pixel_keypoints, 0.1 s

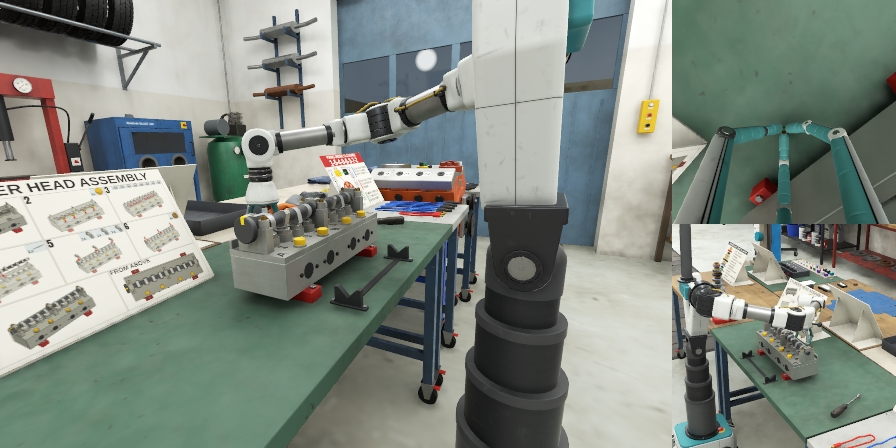R -183 89 869, 3 97 23, 97 2 -22, 5, tips 0 -9 199, 8 5 199, -8 5 199. Base. Camera 1083, -4 -97 -23

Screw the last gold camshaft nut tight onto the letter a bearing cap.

R424452471426521470432520475t500508497i489494495m511494495 B500500500
